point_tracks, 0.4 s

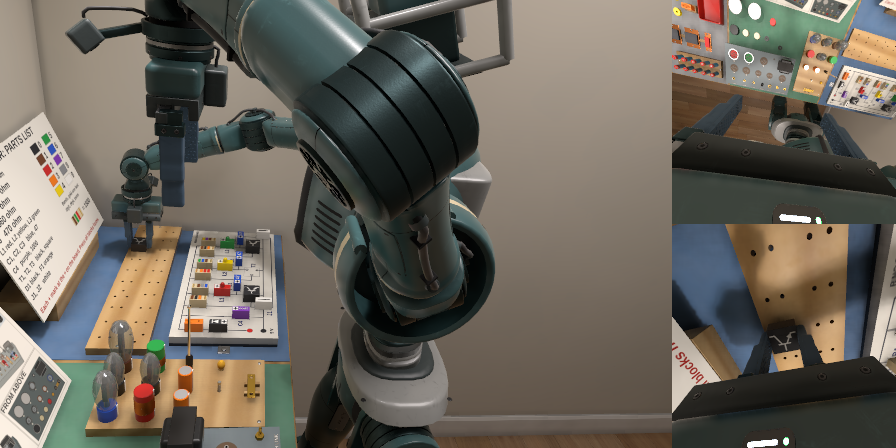R -491 45 1287, -13 88 46, 98 5 17, 35. L -166 -57 554, -13 88 45, -13 -47 87, 110. Base. Camera 724, 13 -88 -45
0: (136.4, 197.8, 1.233)
1: (127.4, 240.6, 1.283)
2: (150.2, 241.6, 1.292)
10: (179.6, 55.2, 0.500)
11: (188.1, 149.2, 0.611)
12: (171.5, 195.2, 0.497)
base: (0.000, 0.000, 0.000)

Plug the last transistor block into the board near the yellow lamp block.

0: (154.0, 175.9, 1.197)
1: (151.2, 221.1, 1.250)
2: (159.8, 221.6, 1.253)
10: (179.8, 55.1, 0.500)
11: (188.2, 149.2, 0.611)
12: (171.6, 195.2, 0.497)
